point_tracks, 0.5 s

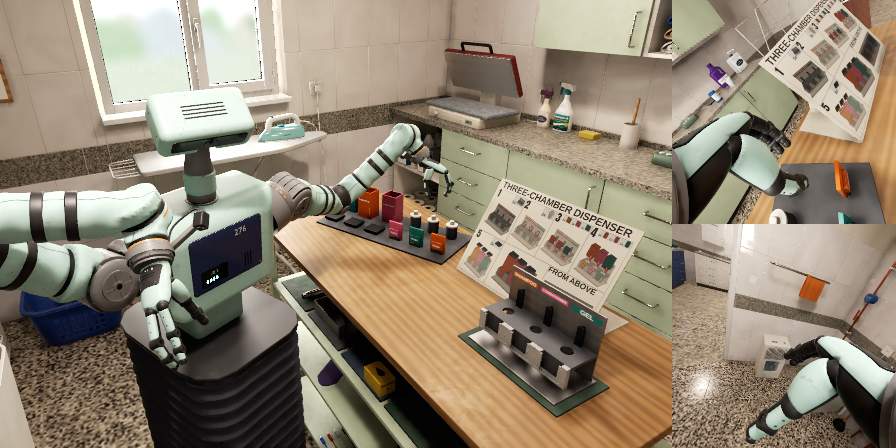R -200 157 665, 48 84 26, -6 33 -94, 81, tips 13 -10 103, 18 89 104, 3 90 105. L 315 -96 1492, 4 97 23, -100 2 9, 39, tips 13 -14 105, 18 -65 105, 4 -65 105. Base. Camera 760, -3 -90 -43
0: (139.4, 266.2, 0.634)
1: (202.1, 318.1, 0.712)
2: (176.8, 358.3, 0.618)
3: (0.013, -0.010, 0.103)
4: (0.018, 0.089, 0.104)
5: (0.003, 0.090, 0.105)
10: (436.8, 153.3, 1.463)
11: (426.8, 192.4, 1.494)
12: (446.0, 191.9, 1.489)
13: (0.013, -0.014, 0.105)
14: (0.018, -0.065, 0.105)
15: (0.004, -0.065, 0.105)
base: (0.000, 0.000, 0.000)

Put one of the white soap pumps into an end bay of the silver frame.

0: (139.9, 266.3, 0.634)
1: (202.6, 318.2, 0.712)
2: (177.3, 358.5, 0.618)
10: (453.3, 170.8, 1.527)
11: (447.2, 205.5, 1.579)
12: (454.4, 206.0, 1.573)
13: (0.015, -0.042, 0.097)
14: (0.017, -0.045, 0.101)
15: (0.004, -0.054, 0.103)
